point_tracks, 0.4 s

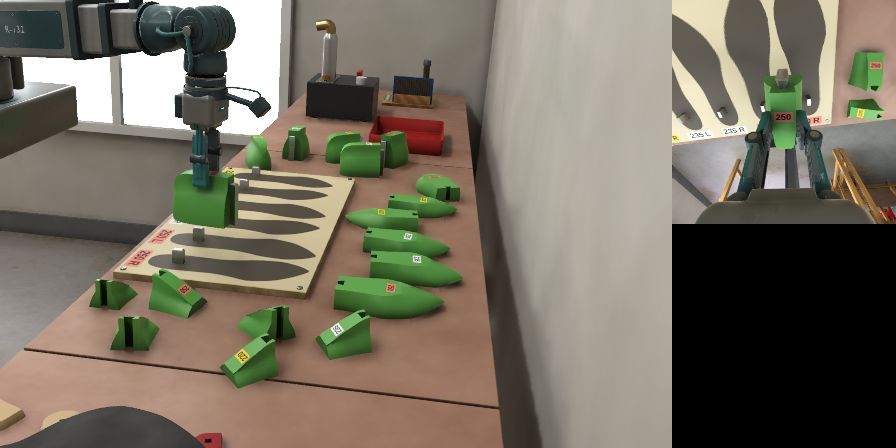R -209 -80 1216, -5 94 34, -26 32 -91, 29. Camera 493, 5 -94 -33
0: (204.9, 99.5, 1.175)
1: (211.7, 169.8, 1.239)
2: (199.0, 177.6, 1.194)

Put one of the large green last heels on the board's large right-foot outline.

0: (178.8, 117.2, 1.138)
1: (182.2, 191.3, 1.188)
2: (177.9, 195.0, 1.169)
